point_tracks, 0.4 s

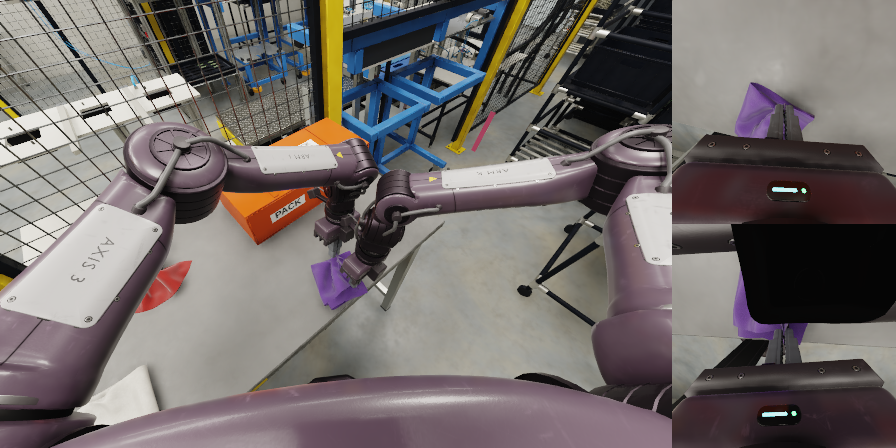R 48 142 624, -19 65 73, 71 -42 56, 4. L -5 74 671, -9 75 66, 74 -39 55, 3. Base. Head -6 53. Camera 621, 0 -60 -80
0: (368.0, 252.7, 0.536)
1: (351.0, 282.6, 0.617)
2: (357.4, 277.4, 0.631)
10: (337.6, 216.4, 0.592)
11: (336.2, 248.6, 0.677)
12: (329.9, 252.4, 0.665)
base: (0.000, 0.000, 0.000)
head: (-0.099, 0.919)

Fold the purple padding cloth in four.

0: (369.6, 253.2, 0.542)
1: (352.6, 282.2, 0.625)
2: (357.9, 277.9, 0.636)
10: (340.4, 217.3, 0.602)
11: (338.2, 249.3, 0.687)
12: (332.8, 252.6, 0.676)
